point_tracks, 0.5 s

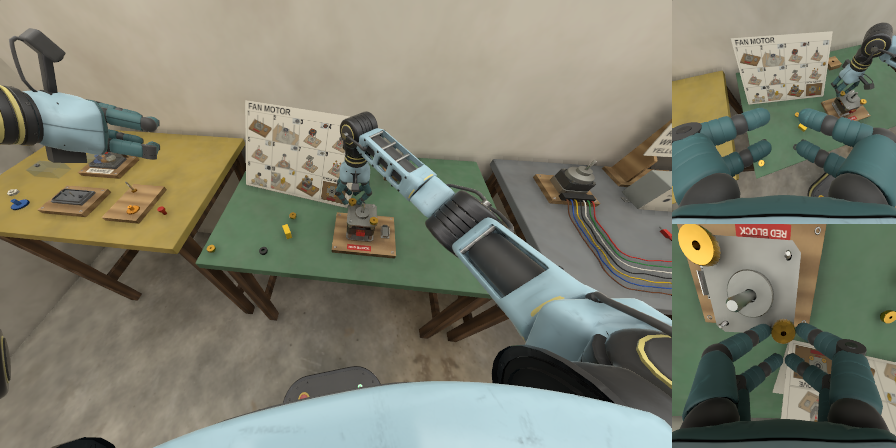R 51 -85 696, -1 61 79, -100 -4 2, 25, tips 18 -21 131, 19 20 131, -19 9 127, -19 -9 127. L -302 -152 374, 35 -24 90, 90 34 -26, 24, tips 19 20 109, 19 -20 109, -19 -20 109, -19 20 109. Base. Camera 1443, 0 -61 -79
0: (354.4, 164.3, 0.601)
1: (358.8, 196.1, 0.696)
2: (344.2, 195.5, 0.697)
3: (0.018, -0.021, 0.131)
4: (0.019, 0.020, 0.131)
5: (-0.019, 0.009, 0.127)
6: (-0.019, -0.009, 0.127)
10: (45.3, 119.3, 0.266)
11: (163.7, 135.0, 0.369)
12: (145.5, 128.9, 0.380)
13: (0.019, 0.020, 0.109)
14: (0.019, -0.020, 0.109)
15: (-0.019, -0.020, 0.109)
16: (-0.019, 0.020, 0.109)
base: (0.000, 0.000, 0.000)

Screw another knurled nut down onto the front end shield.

0: (347.6, 167.2, 0.593)
1: (347.4, 193.3, 0.702)
2: (343.8, 204.3, 0.674)
3: (0.019, -0.021, 0.131)
4: (0.019, 0.022, 0.131)
5: (-0.019, 0.021, 0.130)
6: (-0.019, -0.022, 0.131)
10: (45.6, 119.3, 0.266)
11: (163.8, 135.0, 0.369)
12: (145.6, 128.8, 0.380)
16: (-0.019, 0.021, 0.109)
